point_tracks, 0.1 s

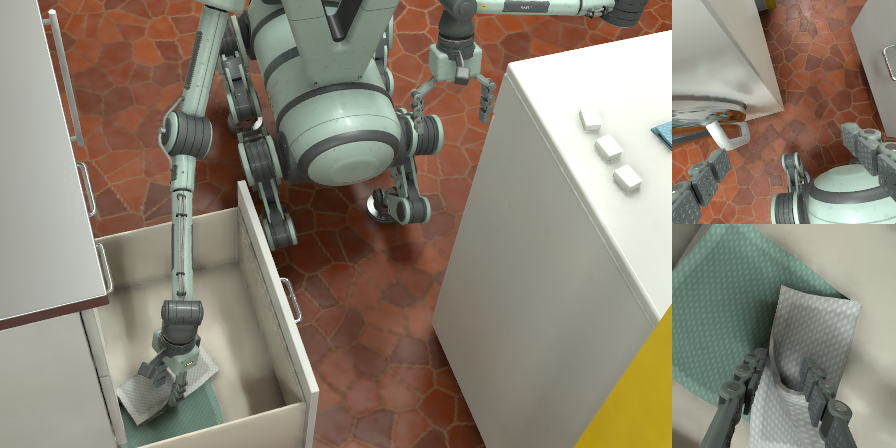R -332 324 1939, -23 67 71, -65 -65 40, 40. L 215 -182 1832, 2 82 58, -96 17 -21, 116. Camera 1964, 7 -58 -81
0: (173.5, 352.0, 1.854)
1: (175.5, 397.9, 1.927)
2: (158.0, 376.3, 1.951)
10: (453.5, 66.9, 1.763)
11: (415.9, 130.9, 1.818)
12: (484.2, 119.8, 1.847)

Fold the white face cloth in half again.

0: (173.6, 352.0, 1.854)
1: (175.5, 397.8, 1.927)
2: (158.0, 376.2, 1.951)
10: (453.5, 67.0, 1.763)
11: (415.9, 130.9, 1.818)
12: (484.2, 119.8, 1.847)
